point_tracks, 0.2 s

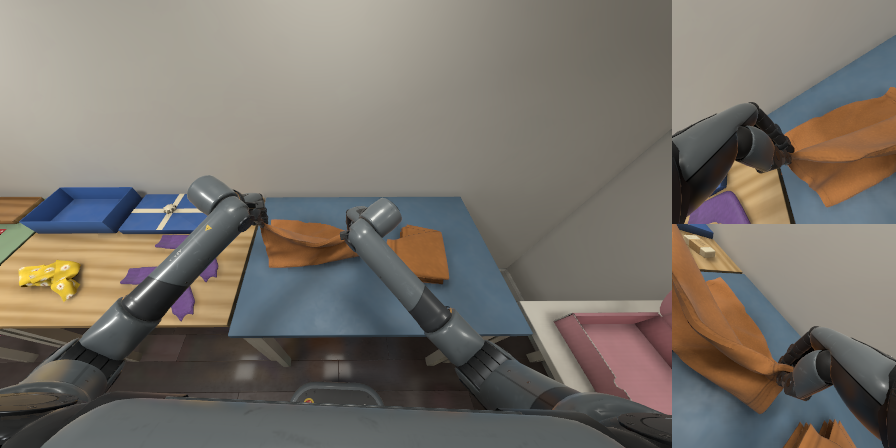R 59 30 720, 0 62 78, -28 -75 60, 0, tips 17 44 121, 24 56 125, 6 54 124, -13 49 121. L -223 -7 683, 12 67 73, 3 74 -68, 0, tips 13 -41 124, 24 -50 125, 6 -52 126, -13 -48 121. Base. Head 2 50. Camera 1461, 0 -64 -76
0: (356.0, 207.3, 0.626)
1: (354.2, 234.9, 0.714)
2: (352.2, 230.0, 0.726)
3: (0.017, 0.044, 0.121)
4: (0.024, 0.056, 0.125)
5: (0.006, 0.054, 0.124)
6: (-0.013, 0.049, 0.121)
10: (245.4, 190.3, 0.595)
11: (261.1, 223.2, 0.676)
12: (262.3, 218.4, 0.689)
13: (0.013, -0.041, 0.124)
14: (0.024, -0.050, 0.125)
15: (0.006, -0.052, 0.126)
16: (-0.013, -0.048, 0.121)
base: (0.000, 0.000, 0.000)
head: (0.034, 0.872)

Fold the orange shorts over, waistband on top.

0: (355.0, 203.2, 0.642)
1: (353.7, 231.5, 0.728)
2: (352.1, 226.9, 0.741)
3: (0.021, 0.069, 0.108)
4: (0.022, 0.037, 0.116)
5: (0.006, 0.044, 0.119)
10: (248.9, 185.5, 0.620)
11: (263.6, 218.5, 0.698)
12: (264.5, 214.1, 0.712)
13: (0.022, -0.076, 0.105)
14: (0.022, -0.031, 0.115)
15: (0.006, -0.038, 0.118)
16: (-0.013, -0.048, 0.120)
